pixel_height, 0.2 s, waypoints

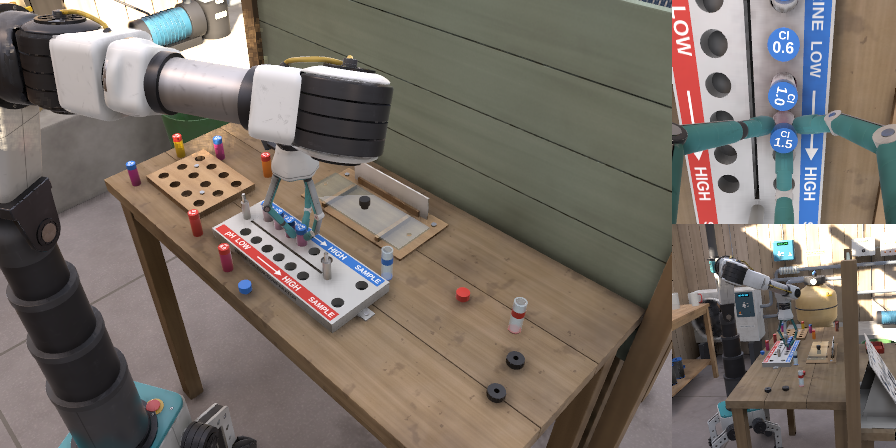R -95 760 897, 0 100 0, 97 0 22, 17, tips 0 -15 198, 13 7 199, -12 7 198. Base. Camera 814, -2 64 77, 100 4 0

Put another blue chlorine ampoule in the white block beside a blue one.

R301230055500500500498t500499500i501500500m499500500 B500500500
